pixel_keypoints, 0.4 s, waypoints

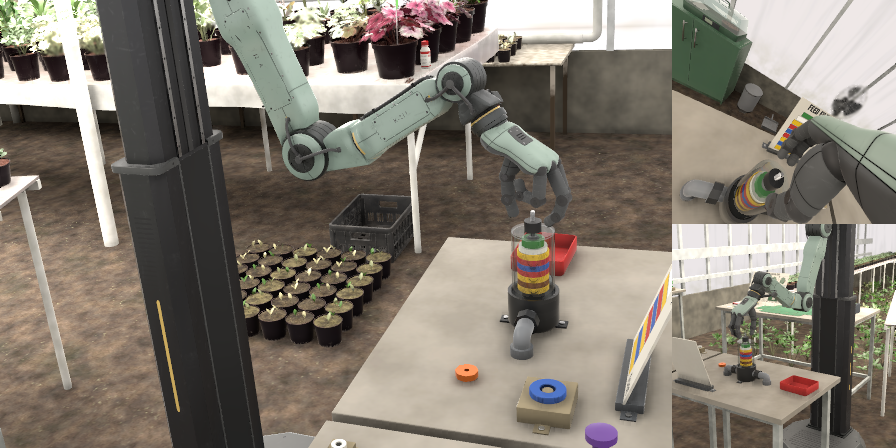R 344 -22 1550, 9 92 37, 79 17 -60, 54, tips 19 19 148, 31 92 150, 8 93 150, -13 48 80. Base. Camera 815, -9 -92 -37

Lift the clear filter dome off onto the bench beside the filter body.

R694396504683490498706496510t500516500i500482500m500482500r500500500 B500500500
